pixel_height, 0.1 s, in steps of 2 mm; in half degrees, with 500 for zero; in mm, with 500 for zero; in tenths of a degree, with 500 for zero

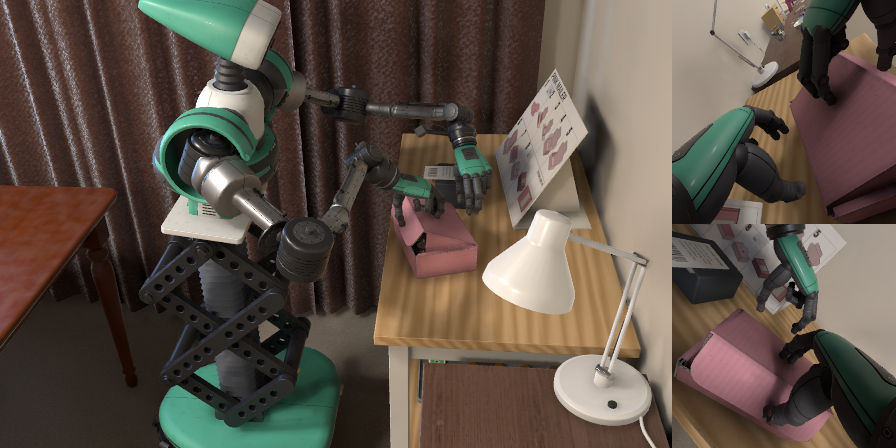R 146 892 1474, 14 99 3, 97 -14 22, 67, tips 15 6 125, 24 87 126, 6 88 125, -10 41 60, -21 40 54. L 268 902 1540, 1 98 -19, -19 19 96, 68, tips 15 -5 124, 24 -88 126, 6 -88 126, -10 -40 66, -21 -39 60. Base. Camera 1798, -3 52 85, 100 5 0

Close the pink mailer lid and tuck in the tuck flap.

R418216453500500500499t501501500i500500499m500498500r500500502l500500502 L470215435504500503500t500500500r500500500l500500500
